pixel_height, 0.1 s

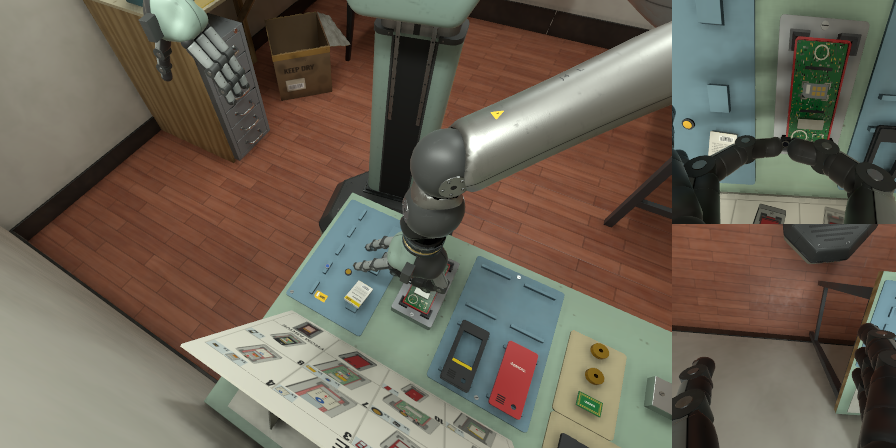R -258 374 554, 0 100 0, 93 0 -36, 126, tips 0 -75 145, 23 74 147, 0 74 147, -23 74 147. L 107 605 265, 0 100 1, 86 0 -52, 3, tips 0 12 129, 23 -95 135, 0 -9 130, -23 -95 135. Base. Camera 660, -4 84 54, 100 5 0

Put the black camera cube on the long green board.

R199079286i500500500m500500500r500500500 L421297041500500500497t500499499i500500500m500503499r500497497 B500500500
